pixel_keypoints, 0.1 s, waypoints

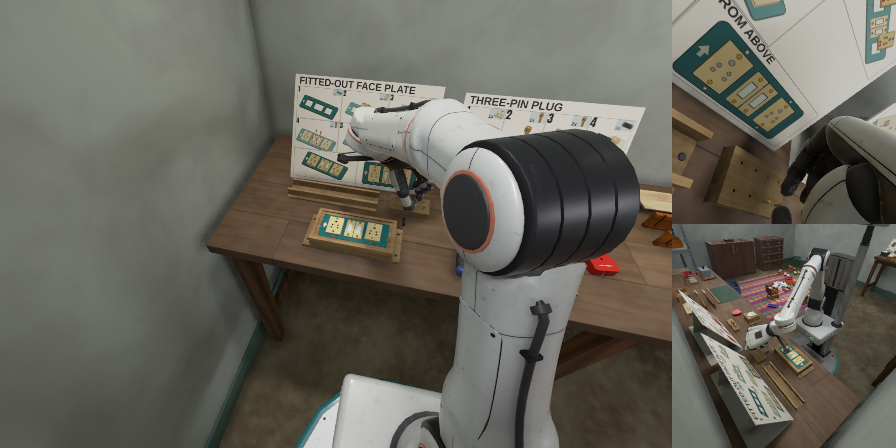R 227 -56 793, 37 82 44, 59 -57 57, 4, tips 24 49 154, 25 85 157, 8 62 105, -14 57 94, -30 55 84. Base. Camera 606, 0 -66 -75

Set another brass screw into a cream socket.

R568413512578474514581469508t500499500i500500500m500500500r500500500l501500499 B500500500
